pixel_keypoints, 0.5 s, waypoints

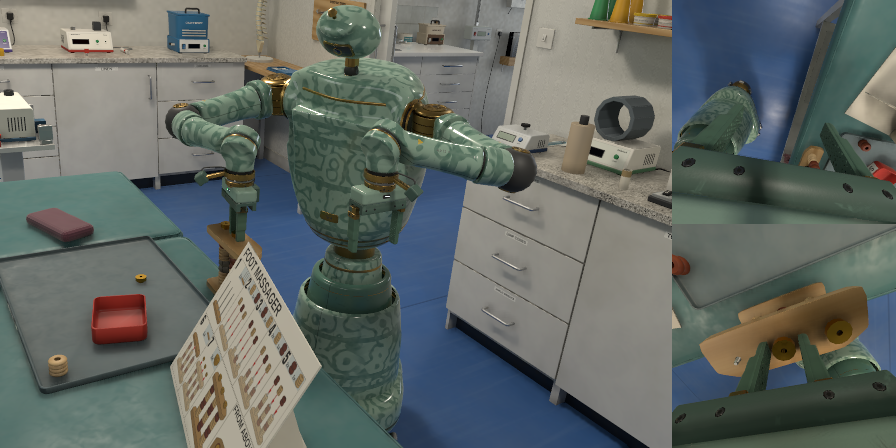R -230 20 1490, -9 92 38, -45 -38 81, 35. L 77 36 1319, -8 92 37, -83 15 -54, 95. Base. Camera 1463, 8 -92 -37

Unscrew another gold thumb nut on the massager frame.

R403438500393516500409506499
